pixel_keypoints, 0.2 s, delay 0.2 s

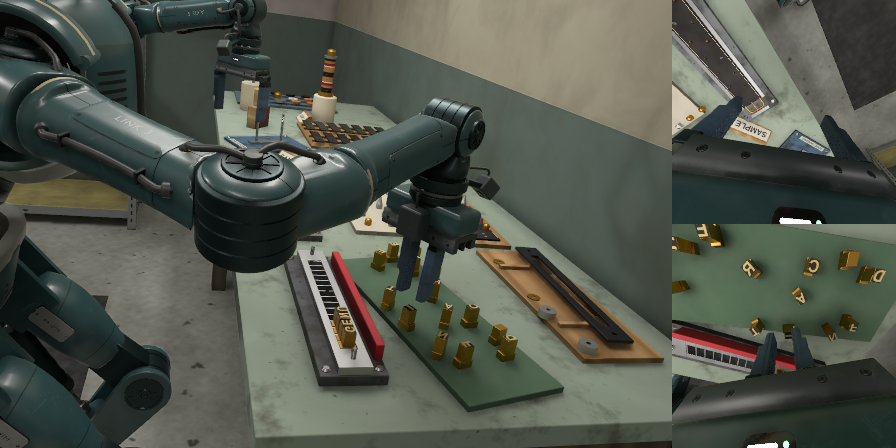R 101 80 758, -16 92 36, 69 36 -62, 22. L -209 -247 1276, -15 92 36, -82 -32 47, 110. Base. Camera 1201, 14 -92 -36

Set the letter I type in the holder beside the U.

R596468492566589494589611489 L408244500 B500500500
